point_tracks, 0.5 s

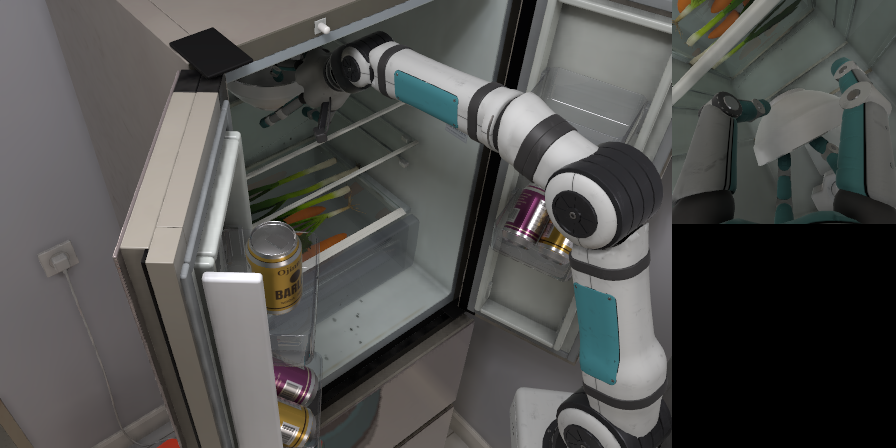R -67 -242 1230, -47 1 88, -39 -90 -20, 66, tips 0 -39 146, 85 -28 146, 24 35 146, -24 34 146, -85 -28 147. Camera 2224, 0 -70 -72
0: (328.8, 76.4, 1.124)
1: (307.5, 111.5, 1.239)
2: (288.4, 66.9, 1.221)
3: (0.000, -0.039, 0.146)
4: (0.085, -0.028, 0.146)
5: (0.024, 0.035, 0.146)
6: (-0.024, 0.034, 0.146)
7: (-0.085, -0.028, 0.147)

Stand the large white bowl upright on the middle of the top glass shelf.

0: (337.8, 76.3, 1.104)
1: (317.3, 118.9, 1.224)
2: (290.9, 52.3, 1.192)
3: (0.000, -0.061, 0.147)
4: (0.058, -0.019, 0.147)
5: (0.036, 0.050, 0.147)
6: (-0.036, 0.049, 0.147)
7: (-0.058, -0.019, 0.147)
